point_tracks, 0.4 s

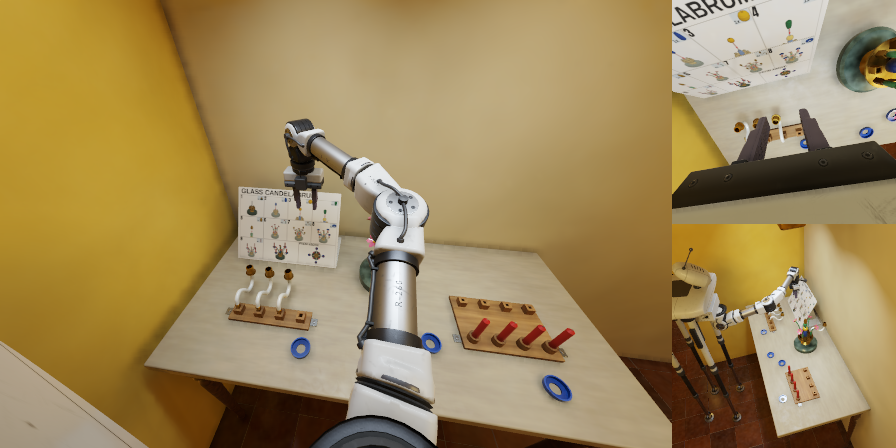R -95 -62 727, 0 79 61, 99 9 -11, 42. Base. Camera 1486, 0 -79 -62
0: (302.5, 169.1, 0.654)
1: (296.4, 203.1, 0.731)
2: (315.1, 204.6, 0.724)
base: (0.000, 0.000, 0.000)

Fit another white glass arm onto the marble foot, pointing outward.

0: (285.2, 175.6, 0.647)
1: (280.0, 209.3, 0.723)
2: (300.3, 211.0, 0.716)
